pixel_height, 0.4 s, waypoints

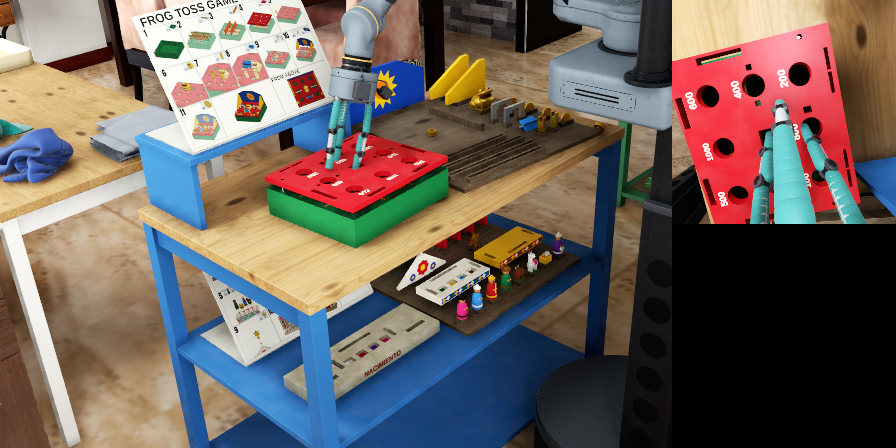R -47 718 1661, -23 94 -25, -95 -16 27, 52. Base. Camera 816, -4 46 89, 100 8 0

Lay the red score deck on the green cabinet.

R341168082500500500491 B500500500
